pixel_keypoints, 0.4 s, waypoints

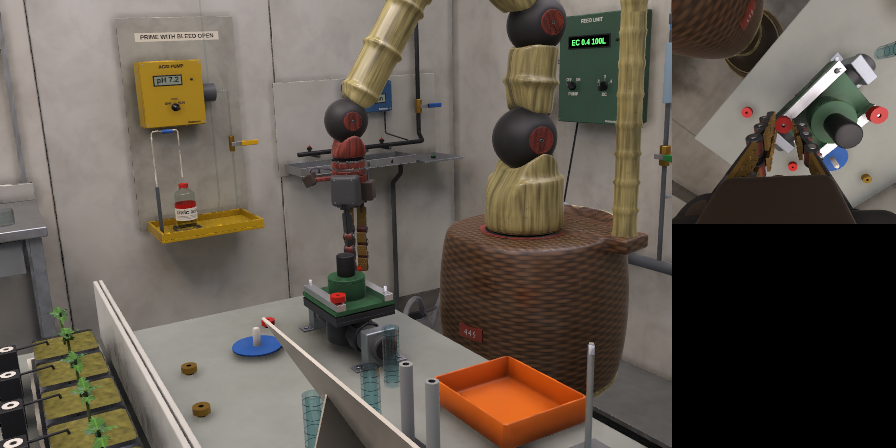R 35 76 1328, 6 97 23, -28 24 -93, 25. Camera 513, -5 -97 -23

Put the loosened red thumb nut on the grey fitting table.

R514464499516550497518559500
